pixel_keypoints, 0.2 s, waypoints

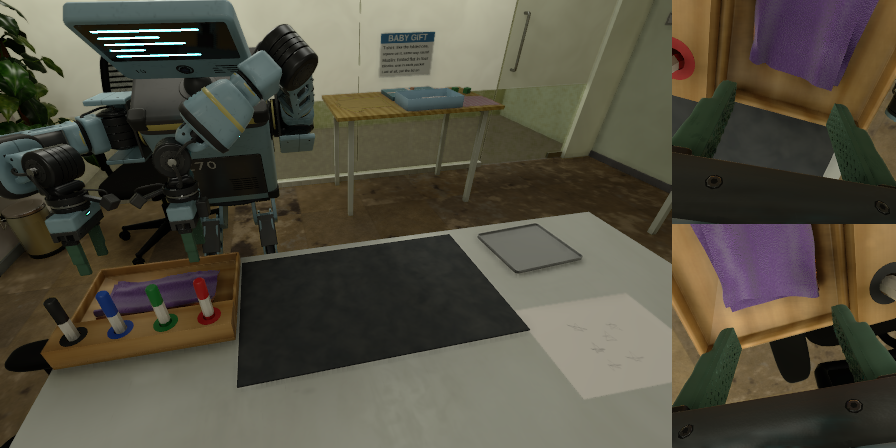R -523 76 730, 4 90 44, 19 43 -88, 70. L -314 53 764, 4 89 45, -19 -43 88, 70. Base. Camera 1351, -2 -83 -55

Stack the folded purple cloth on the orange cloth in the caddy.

R234444492263509494245538493 L345431493361493494355521494 B500500500
